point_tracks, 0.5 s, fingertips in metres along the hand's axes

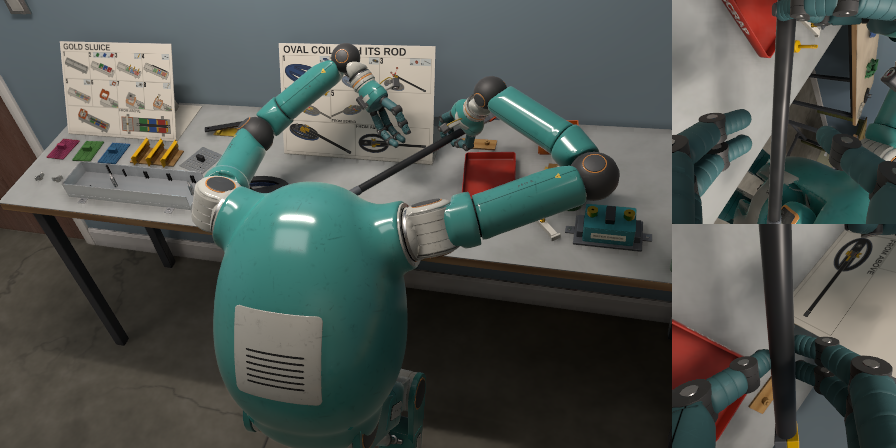R 283 -215 1749, -21 29 94, -54 -83 14, 12, tips 0 -16 144, 12 13 146, -12 13 146. L 158 -217 1724, 57 81 -10, 20 -26 -95, 51, tips 0 35 145, 12 -34 146, -12 -34 147. Base. Camera 1234, -16 -71 -69
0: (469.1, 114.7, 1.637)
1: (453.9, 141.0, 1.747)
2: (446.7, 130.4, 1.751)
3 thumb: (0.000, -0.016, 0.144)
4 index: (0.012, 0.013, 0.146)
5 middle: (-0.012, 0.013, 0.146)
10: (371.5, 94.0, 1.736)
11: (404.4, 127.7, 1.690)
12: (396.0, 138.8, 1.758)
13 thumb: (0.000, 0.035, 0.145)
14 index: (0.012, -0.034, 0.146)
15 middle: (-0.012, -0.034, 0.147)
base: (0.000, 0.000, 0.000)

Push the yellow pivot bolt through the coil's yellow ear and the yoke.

0: (469.1, 114.6, 1.636)
1: (452.6, 139.0, 1.747)
2: (448.0, 132.1, 1.750)
3 thumb: (0.000, 0.013, 0.128)
4 index: (0.012, -0.011, 0.134)
5 middle: (-0.012, -0.009, 0.135)
10: (371.6, 94.1, 1.736)
11: (404.5, 127.8, 1.690)
12: (396.0, 139.0, 1.758)
base: (-0.051, -0.022, -0.047)
